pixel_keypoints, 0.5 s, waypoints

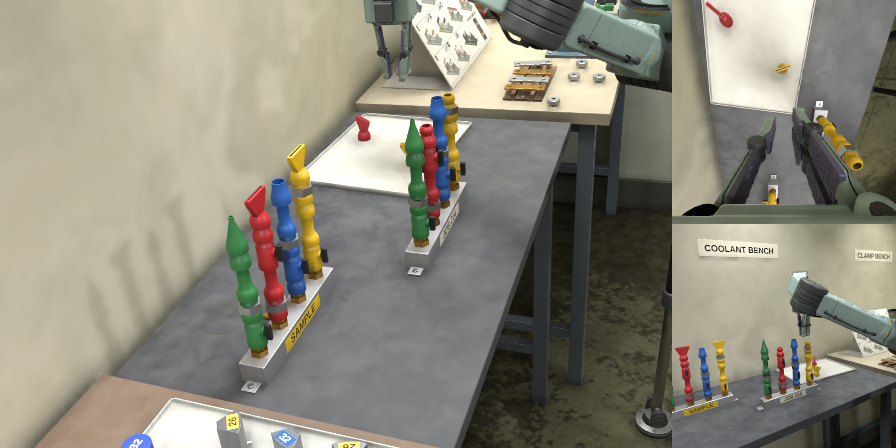R 112 -291 1452, 12 86 50, 94 7 -35, 21. Base. Camera 717, -12 -86 -50

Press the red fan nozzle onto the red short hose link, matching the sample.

R527201614523288602542282616 B500500500
